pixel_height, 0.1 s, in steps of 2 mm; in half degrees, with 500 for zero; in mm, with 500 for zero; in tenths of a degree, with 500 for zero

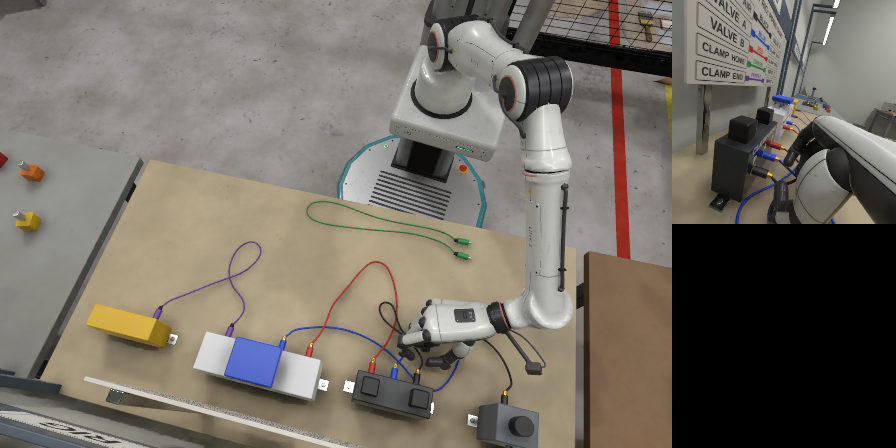R 173 1007 136, -40 84 -36, -91 -34 23, 13, tips 24 42 154, 24 92 156, 9 61 105, -14 57 94, -31 55 85. Base. Camera 1875, -1 90 43, 100 1 0

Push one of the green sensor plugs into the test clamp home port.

R419348442500500500501t500500501i500499500m500500501r500500500l500500500 B500500500
